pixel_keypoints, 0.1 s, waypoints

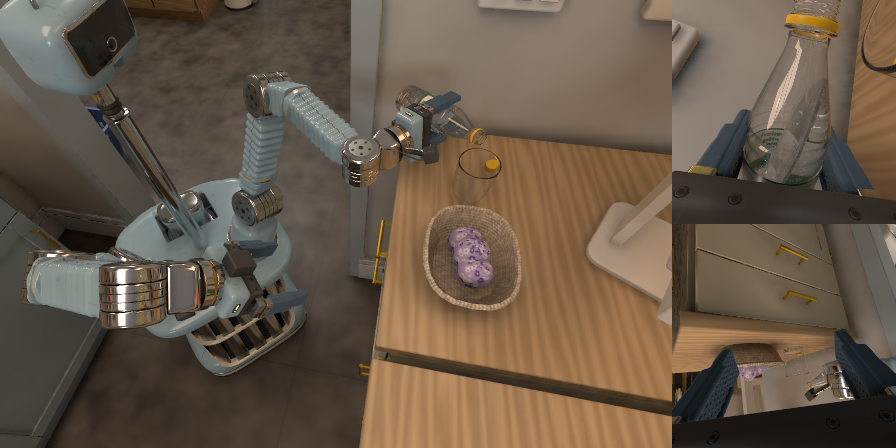R -87 79 596, 68 -1 74, -53 -70 48, 94. L 230 -222 743, 83 -48 29, 13 66 74, 63. Camera 1542, -3 -55 -83

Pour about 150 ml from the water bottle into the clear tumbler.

R380585500463614500431534500 L566371499610358497615309500
